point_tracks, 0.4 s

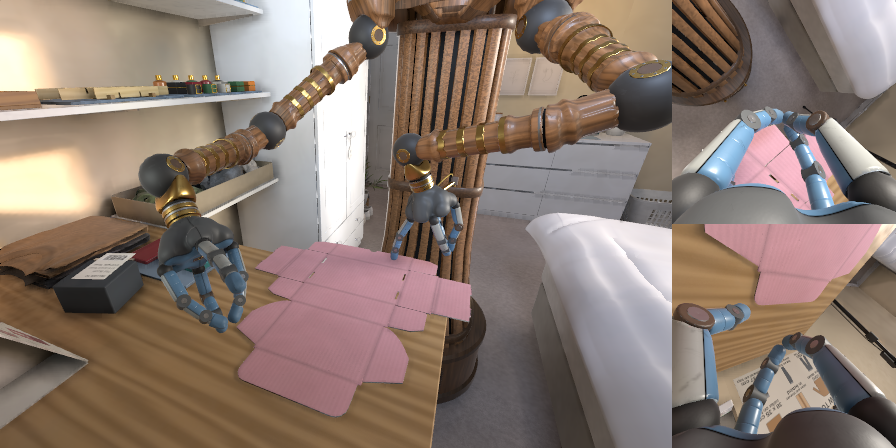R -183 152 518, 48 86 -20, 43 -43 -80, 195, tips 0 -75 179, 10 0 179, 0 140 160, -10 0 179. L 298 62 846, 41 86 30, 89 -30 -35, 130, tips 0 9 179, 13 0 181, 0 -140 160, -13 0 181. Base. Camera 1235, -1 -91 -42
0: (197.3, 251.5, 0.542)
1: (217.1, 325.1, 0.603)
2: (236.1, 299.6, 0.432)
3: (0.000, -0.075, 0.179)
4: (0.010, 0.000, 0.179)
5: (0.000, 0.140, 0.160)
6: (-0.010, 0.000, 0.179)
10: (430.0, 207.2, 0.810)
11: (472.9, 237.8, 0.820)
12: (417.2, 253.1, 0.873)
13: (0.000, 0.009, 0.179)
14: (0.013, 0.000, 0.181)
15: (0.000, -0.140, 0.160)
16: (-0.013, 0.000, 0.181)
base: (0.000, 0.000, 0.000)

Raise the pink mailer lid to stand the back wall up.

0: (208.7, 284.7, 0.532)
1: (228.9, 359.9, 0.584)
2: (249.4, 336.8, 0.416)
3: (0.000, -0.074, 0.179)
10: (429.4, 212.1, 0.815)
11: (471.4, 242.8, 0.825)
12: (416.8, 257.1, 0.878)
14: (0.010, 0.000, 0.179)
15: (0.001, -0.139, 0.161)
16: (-0.010, 0.000, 0.179)
